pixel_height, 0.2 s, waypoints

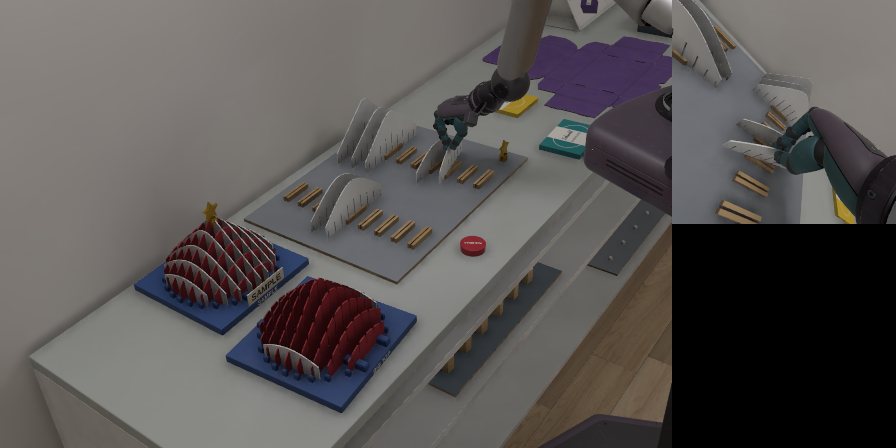R 187 908 1589, -4 97 22, -80 -16 58, 0, tips 15 37 124, 24 49 125, 6 53 124, -10 41 61, -22 40 55. Base. Camera 997, -4 57 82, 100 7 0

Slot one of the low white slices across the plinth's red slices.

R448138099500500500500t501507498i500500499m500499500r500500500l500500499 B500500500
